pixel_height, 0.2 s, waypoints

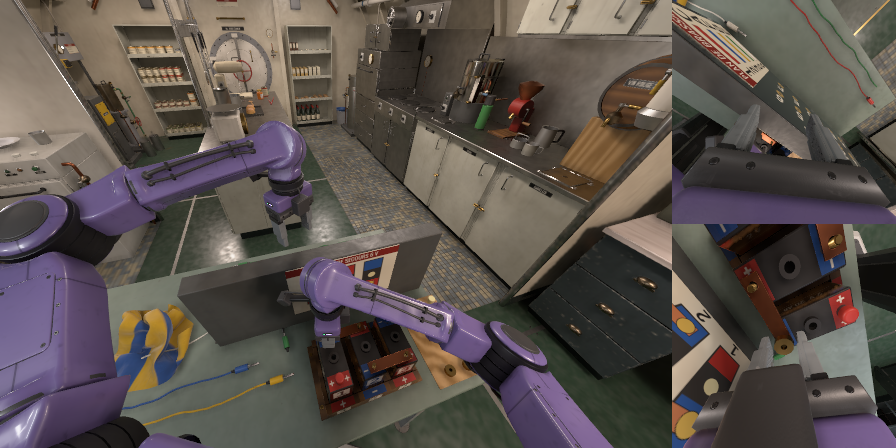R -18 546 233, 0 100 -1, 3 0 -100, 36. L -99 369 398, 0 100 0, 65 0 76, 66. Base. Head 12 41. Camera 692, 0 65 76, 100 0 0

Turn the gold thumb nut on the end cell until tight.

R327332146501465500500 L294230323501501500500
